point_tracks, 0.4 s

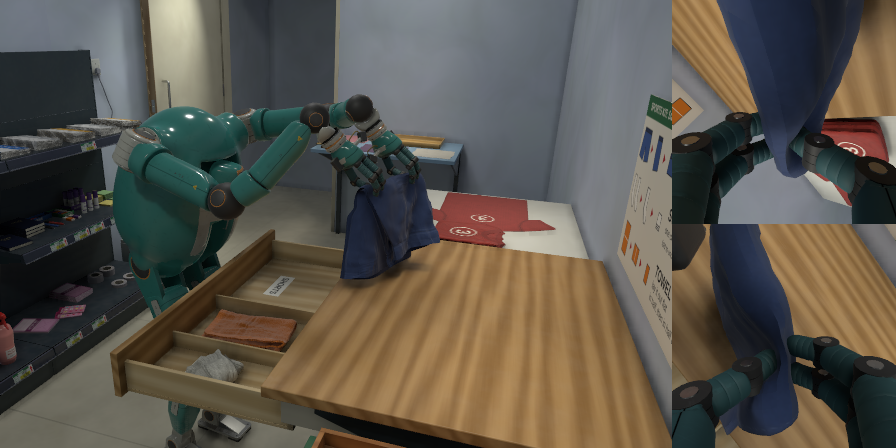R 98 -87 1367, 64 71 31, 54 -11 -84, 3, tips 0 -12 144, 12 9 144, -12 8 144. L 202 -126 1483, 60 75 27, -55 15 82, 4, tips 0 10 143, 12 -12 145, -12 -11 145. Base. Camera 1476, 3 -94 -33
0: (343.9, 152.9, 1.330)
1: (371.2, 189.3, 1.377)
2: (376.7, 187.7, 1.358)
3: (0.000, -0.012, 0.144)
4: (0.012, 0.009, 0.144)
5: (-0.012, 0.008, 0.144)
10: (383.5, 141.9, 1.451)
11: (406.1, 177.6, 1.493)
12: (411.9, 175.7, 1.473)
13: (0.000, 0.010, 0.143)
14: (0.012, -0.012, 0.145)
15: (-0.012, -0.011, 0.145)
base: (0.000, 0.000, 0.000)

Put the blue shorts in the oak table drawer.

0: (343.6, 154.3, 1.312)
1: (370.5, 189.9, 1.366)
2: (376.0, 188.4, 1.351)
3: (0.000, 0.010, 0.133)
4: (0.012, -0.005, 0.138)
5: (-0.012, -0.005, 0.138)
10: (377.0, 141.7, 1.446)
11: (398.8, 177.1, 1.495)
12: (404.4, 175.3, 1.479)
13: (0.000, -0.009, 0.133)
14: (0.012, 0.004, 0.139)
15: (-0.012, 0.005, 0.138)
